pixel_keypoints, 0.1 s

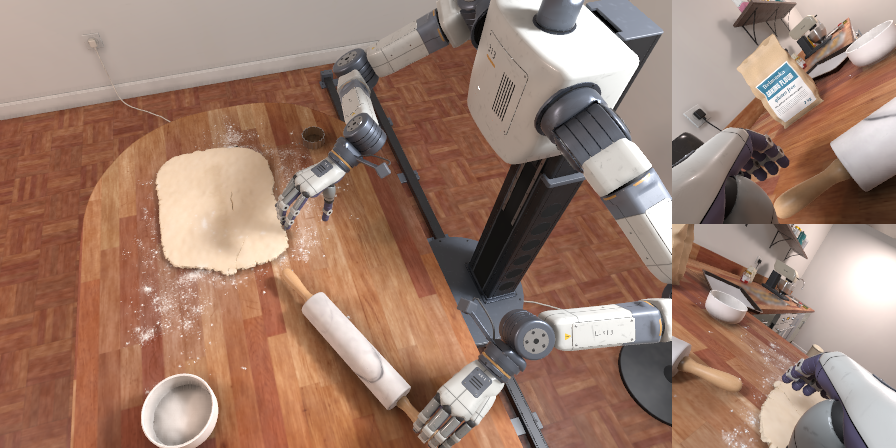R -65 -11 1057, -27 80 54, -79 14 -60, 88, tips 15 -5 124, 21 98 126, 4 98 126, -12 98 122, -28 99 105. L 173 345 850, -33 76 56, 69 -21 69, 63, tips 16 -7 124, 21 -85 125, 4 -85 125, -13 -85 122, -28 -88 109. Camera 949, -1 -58 -81

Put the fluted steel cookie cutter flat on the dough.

R482392532492459527449465532t500500500i500500500m500500500r500500500l500500500 L632725493612768495585803489t499499500i500501500m500500500r500500500l500500500
